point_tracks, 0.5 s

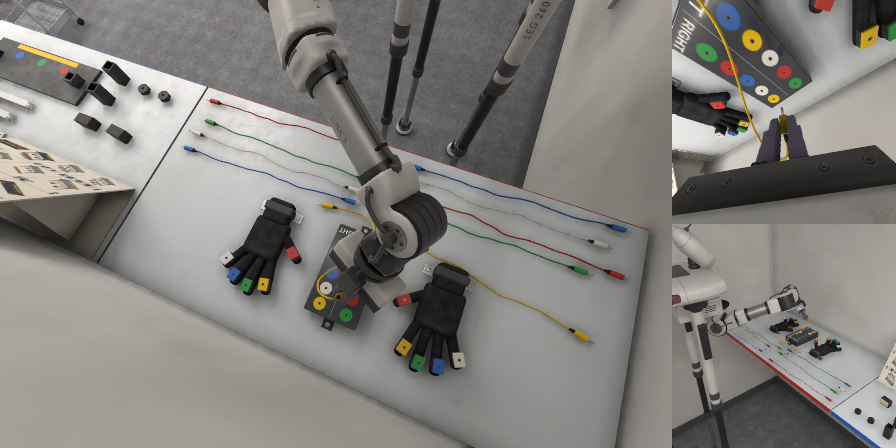R 14 121 530, -33 54 78, 61 75 -25, 11. Base. Camera 1534, -7 -29 -95
0: (372.1, 262.4, 0.437)
1: (337.4, 285.2, 0.534)
2: (348.2, 299.3, 0.526)
base: (0.000, 0.000, 0.000)

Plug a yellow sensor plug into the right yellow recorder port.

0: (343.2, 257.0, 0.499)
1: (313.3, 295.5, 0.571)
2: (321.6, 302.6, 0.566)
